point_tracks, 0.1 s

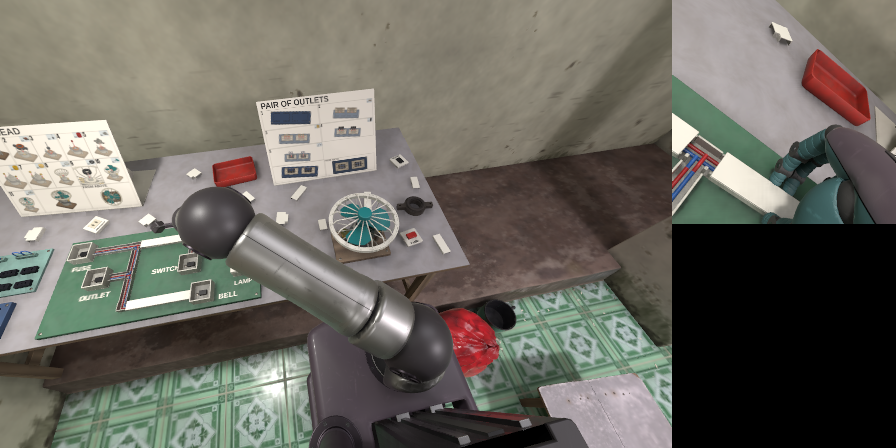R -398 19 884, 1 57 82, -22 -80 56, 21, tips 15 26 124, 24 63 125, 7 62 126, -10 43 56, -22 42 51. Base. Camera 1607, 0 -55 -83
0: (201.0, 206.7, 0.785)
1: (216.3, 233.8, 0.872)
2: (216.7, 223.8, 0.895)
3: (0.015, 0.026, 0.124)
4: (0.024, 0.063, 0.125)
5: (0.007, 0.062, 0.126)
6: (-0.010, 0.043, 0.056)
7: (-0.022, 0.042, 0.051)
base: (0.000, 0.000, 0.000)

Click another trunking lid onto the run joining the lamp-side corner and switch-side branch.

0: (201.2, 207.9, 0.786)
1: (216.7, 232.5, 0.879)
2: (216.9, 226.0, 0.893)
3: (0.017, 0.049, 0.117)
4: (0.023, 0.053, 0.122)
5: (0.006, 0.050, 0.120)
6: (-0.010, 0.044, 0.056)
7: (-0.021, 0.042, 0.051)
